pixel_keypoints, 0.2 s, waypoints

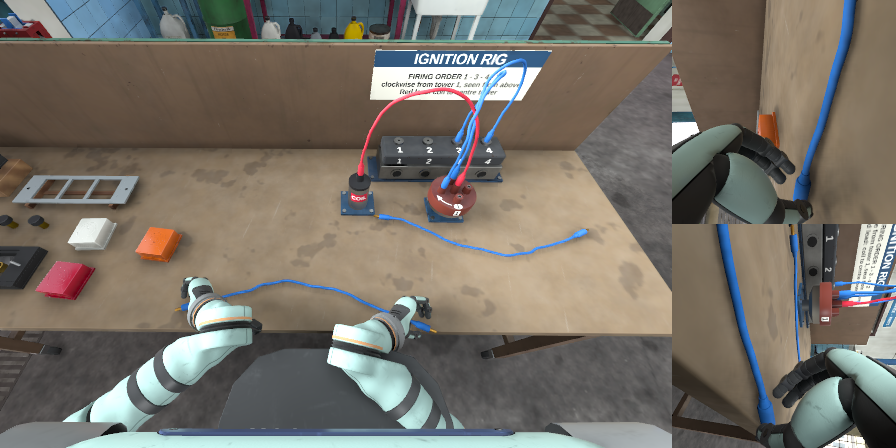R 171 203 543, 63 55 55, 40 -84 37, 27, tips 13 20 104, 18 59 105, 3 60 105. L -307 168 565, -64 50 58, 32 86 -39, 28, tips 13 -19 104, 18 -59 106, 3 -60 105. Base. Head 0 52. Camera 586, 0 -54 -84

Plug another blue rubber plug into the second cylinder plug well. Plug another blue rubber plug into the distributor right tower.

R551615515578665513585632513t500500500i500500500m500500500 L378588513358635512356603512t500500500i500500500m500500500 B500500500 E499499
